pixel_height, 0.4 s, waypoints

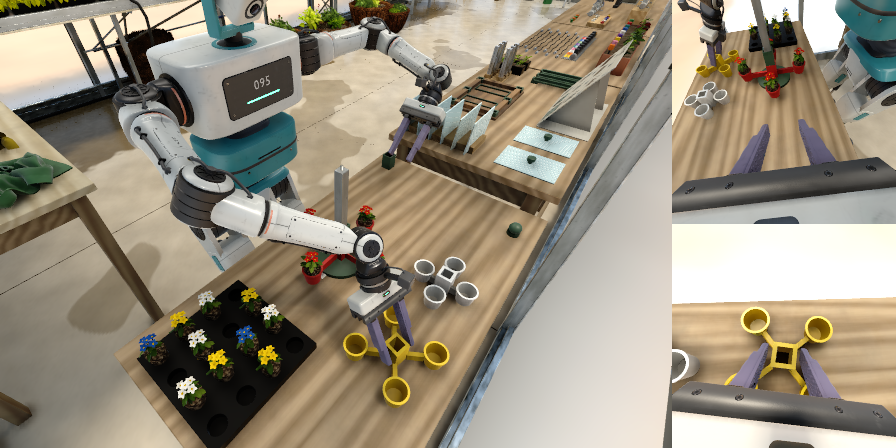R 135 704 343, 31 87 -39, -78 0 -62, 58. L 205 574 916, -45 71 -55, -77 0 64, 54. Base. Camera 749, 0 69 72, 100 0 0

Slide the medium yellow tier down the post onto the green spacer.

R396347046500500500460 L400153175 B500500500
